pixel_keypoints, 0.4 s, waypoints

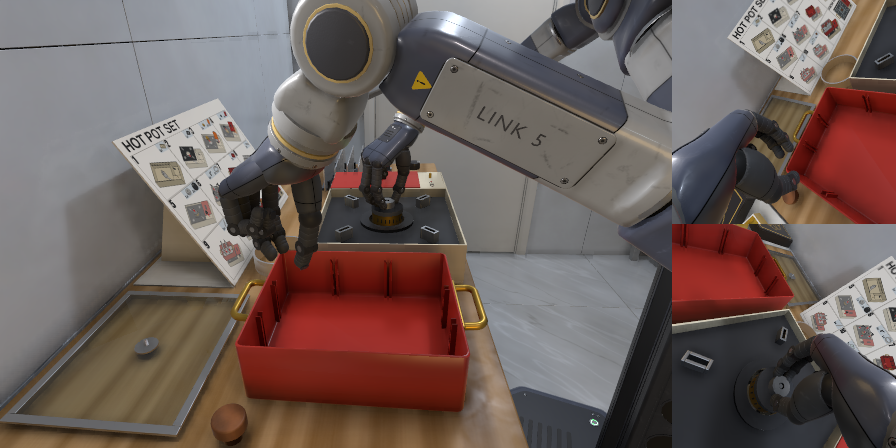R 98 -47 757, 6 90 44, -88 25 -40, 19, tips 13 30 124, 25 63 125, 7 65 125, -10 41 58, -22 41 52. L -51 28 425, 5 90 43, 75 25 -61, 24, tips 15 -27 124, 24 -66 125, 7 -66 125, -10 -40 66, -21 -39 60. Base. Camera 399, -5 -90 -43

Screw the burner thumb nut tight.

R549369503555463487543462518t505515495i498495499m499492497r499503498l500500499 L437372501467550497436529503t500500500i500501500m500500500r500500500l500500500
